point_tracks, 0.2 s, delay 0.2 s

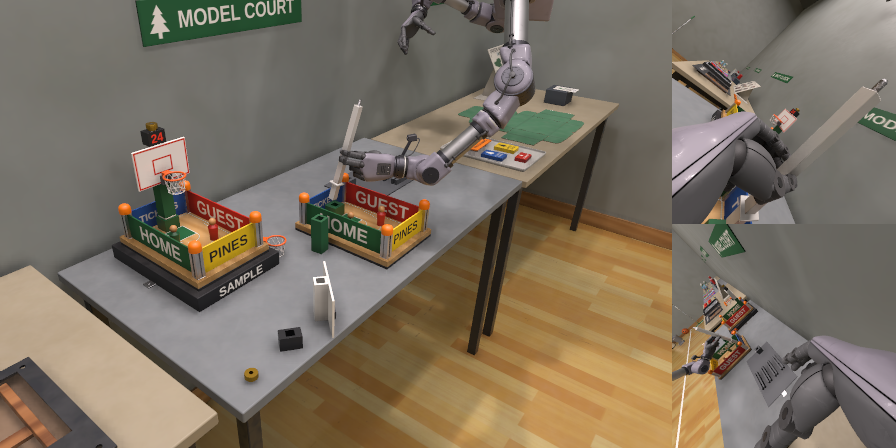R 315 -704 1966, 33 82 -47, -90 42 11, 96, tips 15 -12 123, 26 105 124, 5 106 125, -16 106 122, -40 102 103. L 30 -196 1445, -79 -28 55, 61 -22 76, 12, tips 15 -32 124, 22 -60 125, 5 -60 125, -12 -43 56, -28 -40 51. Base. Camera 753, 1 -87 -49
0: (405.0, 18.8, 2.022)
1: (431.3, 31.7, 1.960)
2: (403.5, 45.7, 1.972)
3: (0.015, -0.012, 0.123)
4: (0.026, 0.105, 0.124)
5: (0.005, 0.106, 0.125)
6: (-0.016, 0.106, 0.122)
7: (-0.040, 0.102, 0.103)
10: (381.6, 162.1, 1.379)
11: (349.2, 152.4, 1.457)
12: (342.4, 153.8, 1.432)
13: (0.015, -0.032, 0.124)
14: (0.022, -0.060, 0.125)
15: (0.005, -0.060, 0.125)
16: (-0.012, -0.043, 0.056)
17: (-0.028, -0.040, 0.051)
base: (0.000, 0.000, 0.000)

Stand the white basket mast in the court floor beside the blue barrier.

10: (382.0, 163.8, 1.382)
11: (347.9, 154.5, 1.454)
12: (343.7, 155.4, 1.439)
13: (0.018, -0.058, 0.114)
14: (0.021, -0.047, 0.121)
15: (0.005, -0.049, 0.120)
17: (-0.027, -0.040, 0.052)
